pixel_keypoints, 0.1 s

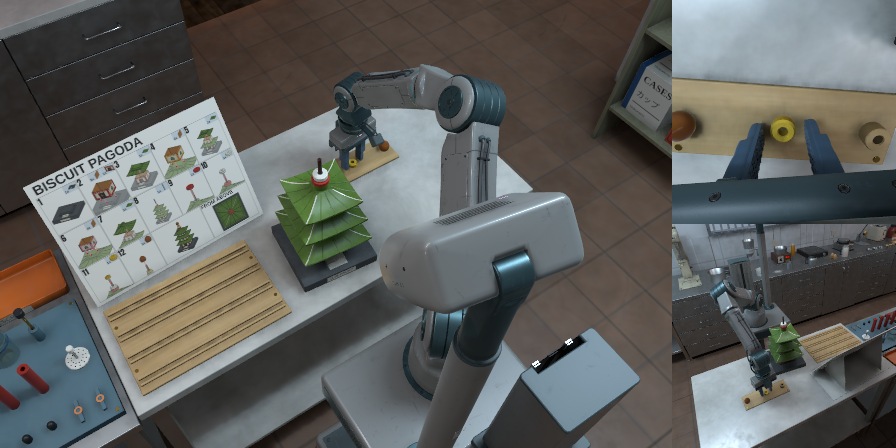R 40 -159 1550, 1 58 82, -74 55 -38, 38. Base. Camera 1195, -1 -58 -82

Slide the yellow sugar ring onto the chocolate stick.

R516354503523396503507414503 B500500500
